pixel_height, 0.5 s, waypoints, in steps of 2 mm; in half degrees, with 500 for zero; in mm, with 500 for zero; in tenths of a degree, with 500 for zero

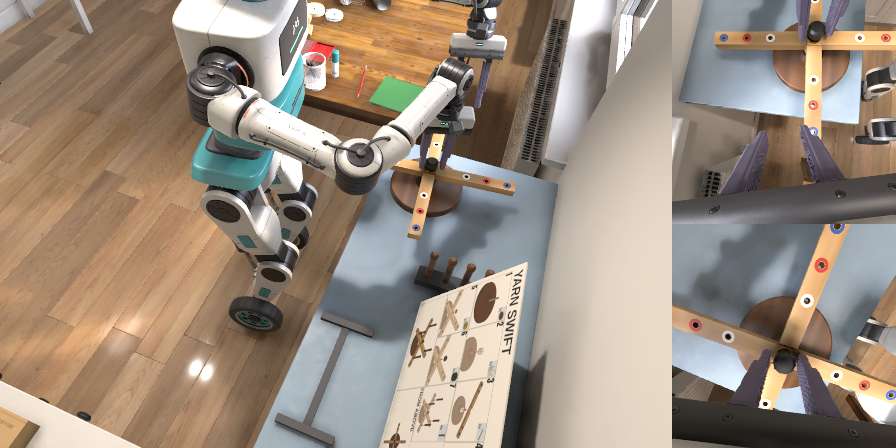R 247 877 818, 0 100 0, -100 0 7, 40. L 351 836 998, -3 93 -36, -99 1 10, 48. Base. Camera 1810, 1 81 58, 100 -1 0

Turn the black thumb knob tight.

R431161467501384500500 L465101487 B500500500
